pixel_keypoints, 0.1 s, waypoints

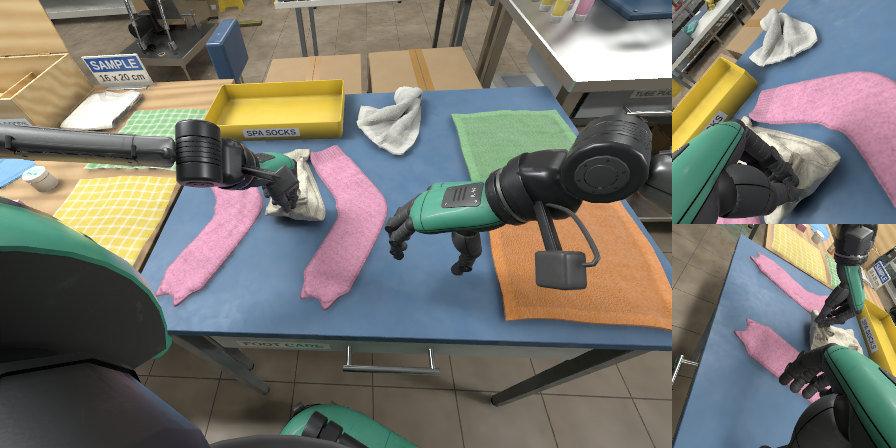R 126 47 418, 7 61 79, -91 -28 30, 63, tips 15 7 124, 21 86 125, 4 86 125, -12 86 122, -28 90 109. L -89 -36 561, 8 61 79, -39 75 -53, 0, tips 14 -42 125, 21 -53 126, 5 -51 125, -13 -47 122, -27 -49 109. Base. Head 29 45. Camera 1271, -7 -60 -79

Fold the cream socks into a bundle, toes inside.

R609464496619565501562537498t500500500i500500500m500501500r500499501l500500500 L432365481446453484452443485t506457476i499523489m500511494r501499500l500500500 B500501500 E497499
